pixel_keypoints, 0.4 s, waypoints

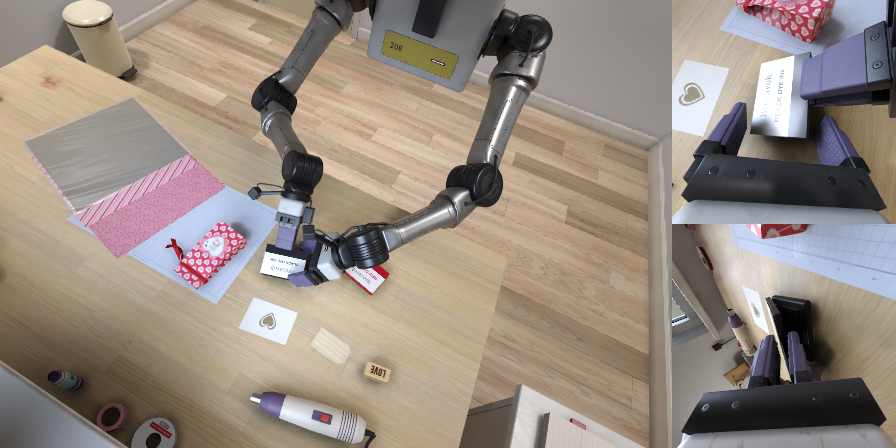R -116 43 832, -23 97 11, 5 -10 99, 14. L -78 90 831, -83 24 50, 19 -72 67, 84. Base. Camera 778, 10 -55 -83

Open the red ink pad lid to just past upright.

R460453500447530493451526508 L510540497472530498460583498 B500500500
